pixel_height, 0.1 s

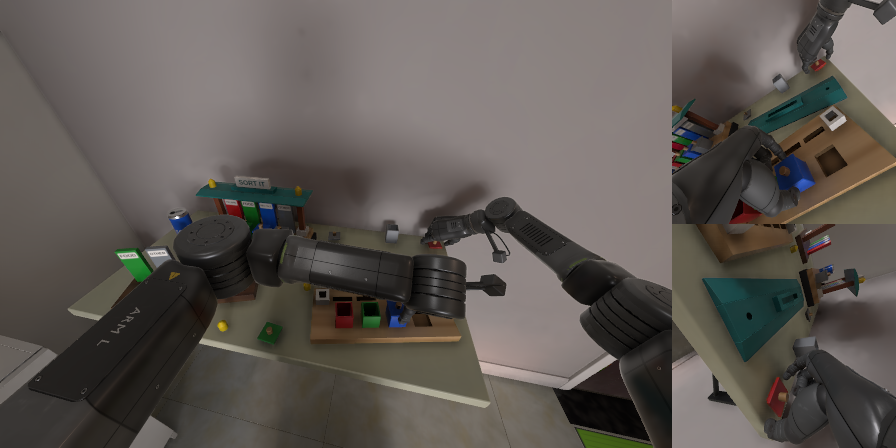R 325 482 566, 4 85 53, -100 0 8, 40, tips 16 9 124, 15 84 126, 7 43 74, -10 40 66, -22 40 59. L 134 429 293, -2 100 -1, 5 0 -100, 27, tips 15 -18 124, 15 -75 125, 7 -45 63, -10 -41 56, -22 -42 51. Base. Camera 499, 0 58 81, 100 0 0

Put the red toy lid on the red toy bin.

R434242014500500500501t500500500i500500500m500500500r500500500l500500500 L398298094500500500508t500506500i500495500m500501507r500501506l500501503 B500500500
